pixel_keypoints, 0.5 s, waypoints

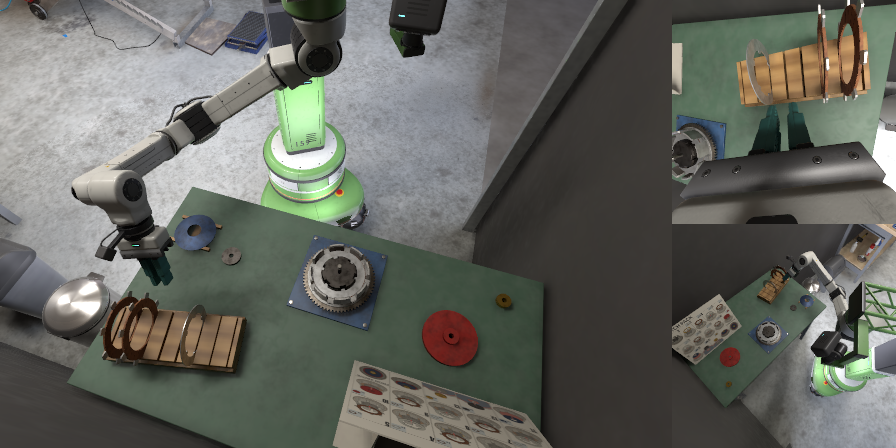R -398 123 828, 14 86 50, -99 7 16, 16. Base. Camera 970, 1 -51 -86

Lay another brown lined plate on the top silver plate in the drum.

R287528501305598494290596489 B500500500
